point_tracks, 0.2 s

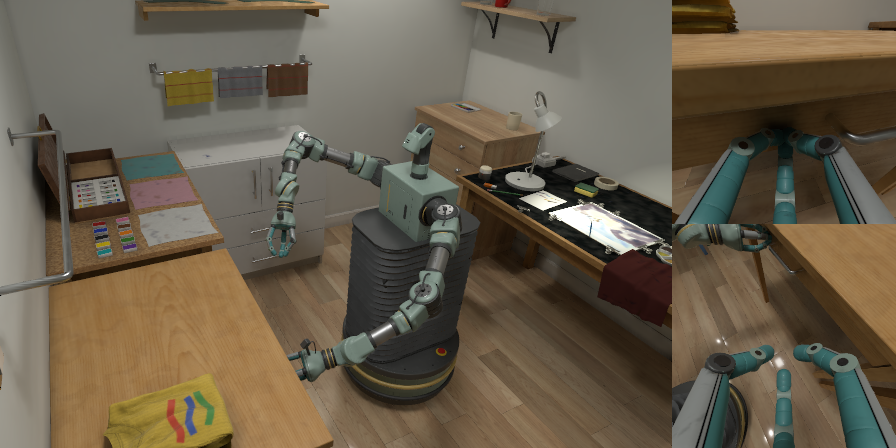R -200 103 1760, -8 97 -22, -85 4 52, 26, tips 0 -21 147, 18 11 147, -18 10 147. L -179 445 1431, -95 29 -10, -30 -84 45, 0, tips 0 5 146, 3 -4 146, -7 -2 147. Base. Camera 1822, 4 -86 -50
0: (282.9, 219.2, 1.786)
1: (284.5, 251.6, 1.748)
2: (274.3, 251.8, 1.772)
3: (0.000, -0.021, 0.147)
4: (0.018, 0.011, 0.147)
5: (-0.018, 0.010, 0.147)
10: (313.1, 362.6, 1.443)
11: (272.9, 372.2, 1.436)
12: (274.5, 378.9, 1.427)
13: (0.000, 0.005, 0.146)
14: (0.003, -0.004, 0.146)
15: (-0.007, -0.002, 0.147)
base: (0.000, 0.000, 0.000)

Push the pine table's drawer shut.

0: (282.8, 219.4, 1.786)
1: (284.5, 251.7, 1.748)
2: (274.3, 251.9, 1.772)
3: (0.000, -0.022, 0.147)
4: (0.018, 0.010, 0.147)
10: (310.6, 363.4, 1.438)
11: (270.3, 373.7, 1.429)
12: (272.1, 380.4, 1.420)
13: (0.000, 0.001, 0.143)
14: (-0.002, 0.000, 0.143)
15: (0.000, 0.002, 0.142)
